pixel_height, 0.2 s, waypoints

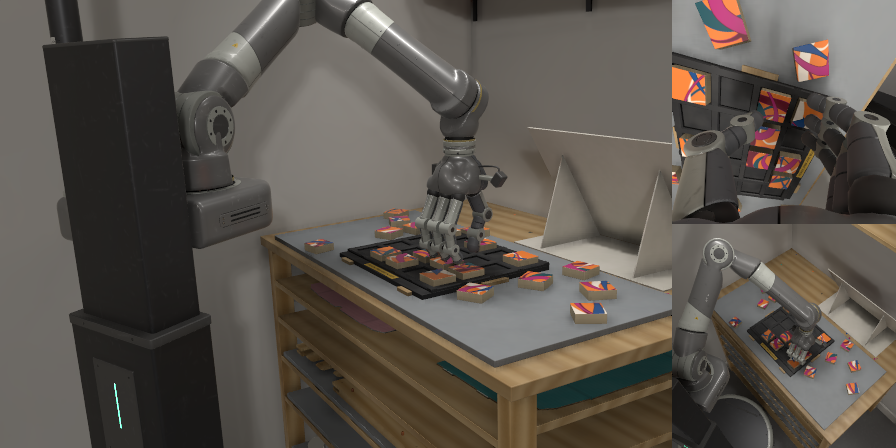R 211 393 1348, -3 100 -1, -78 -3 -63, 56, tips 0 -41 176, 30 38 178, 0 39 178, -30 38 178. Base. Camera 482, -2 24 97, 100 6 0

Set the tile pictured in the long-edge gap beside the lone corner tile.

R468252087500483500501t500500500i500500500m500500500r500500500 B500500500
